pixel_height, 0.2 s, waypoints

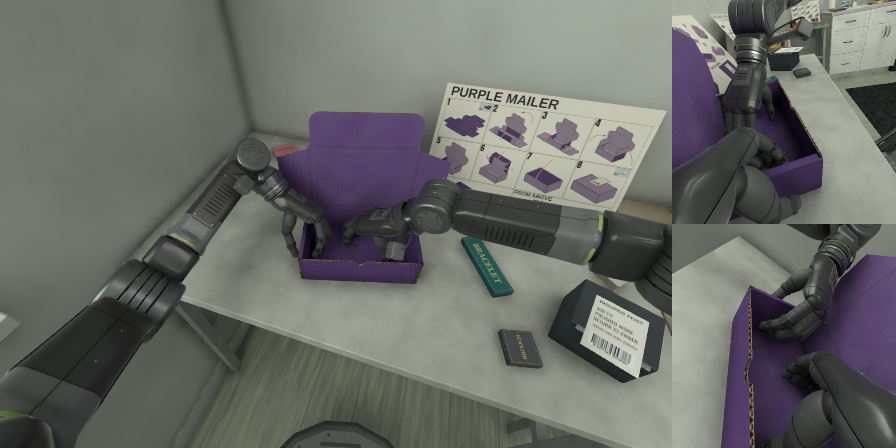R 66 528 388, -2 100 1, -82 -2 57, 81, tips 16 -1 124, 21 94 125, 4 94 125, -12 95 122, -27 95 107. L -65 505 374, 2 89 -45, -100 3 1, 28, tips 15 -23 125, 20 -64 124, 4 -66 125, -12 -69 121, -27 -68 109. Base. Head 3 44. Camera 545, 0 74 67, 100 0 0

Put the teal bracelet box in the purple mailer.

R365254010501500502485t502507501i500499500m500500500r500500500l500501500 L305248048515500499506t500501500i500494501m500496500r500497500l499495500 B500500500
